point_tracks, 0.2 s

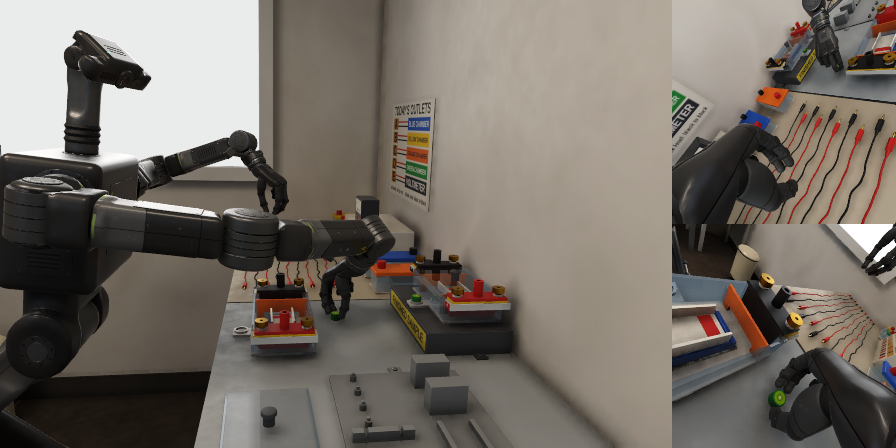R 0 201 1158, -3 98 19, -60 -17 78, 25, tips 15 26 124, 23 67 125, 7 67 125, -10 40 66, -21 39 59. L -194 -43 1490, -2 98 20, -92 -10 37, 16, tips 15 -31 125, 24 -62 126, 6 -62 125, -10 -41 66, -21 -39 59. Base. Camera 442, 3 -98 -19
0: (336.5, 259.7, 1.134)
1: (341.0, 312.6, 1.140)
2: (329.4, 306.6, 1.175)
3: (0.015, 0.026, 0.124)
4: (0.023, 0.067, 0.125)
5: (0.007, 0.067, 0.125)
6: (-0.010, 0.040, 0.066)
7: (-0.021, 0.039, 0.059)
10: (270.1, 168.6, 1.467)
11: (265.0, 208.3, 1.497)
12: (275.4, 209.3, 1.484)
13: (0.015, -0.031, 0.125)
14: (0.024, -0.062, 0.126)
15: (0.006, -0.062, 0.125)
16: (-0.010, -0.041, 0.066)
17: (-0.021, -0.039, 0.059)
base: (0.000, 0.000, 0.000)

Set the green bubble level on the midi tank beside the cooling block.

0: (336.7, 261.3, 1.135)
1: (339.4, 313.3, 1.146)
2: (331.4, 309.1, 1.170)
3: (0.015, 0.032, 0.124)
4: (0.023, 0.060, 0.125)
5: (0.007, 0.060, 0.125)
6: (-0.010, 0.040, 0.065)
7: (-0.022, 0.039, 0.059)
10: (270.1, 168.6, 1.467)
11: (265.1, 208.2, 1.497)
12: (275.4, 209.3, 1.484)
13: (0.015, -0.032, 0.125)
14: (0.024, -0.061, 0.126)
